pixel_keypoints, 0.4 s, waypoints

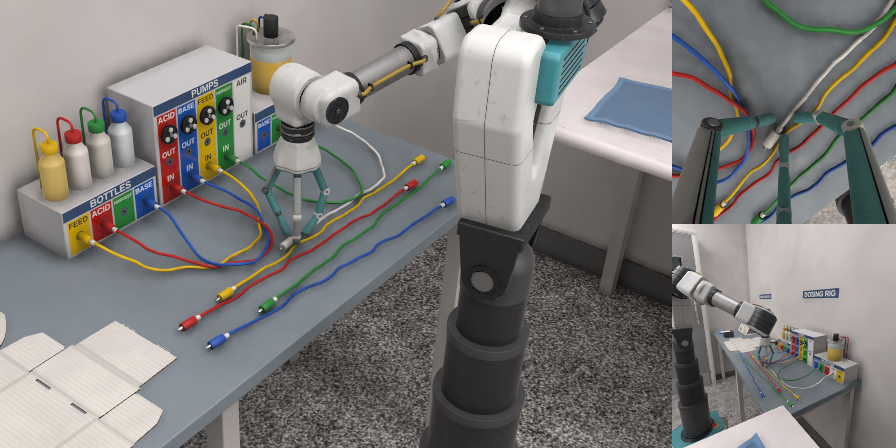R -74 16 1779, -3 83 55, 89 27 -37, 28, tips 0 -20 199, 18 11 199, -18 10 199. Base. Camera 1795, 3 -83 -55

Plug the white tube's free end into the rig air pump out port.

R457430504447508503467518504t500504500i497498500m503499500 B500500500
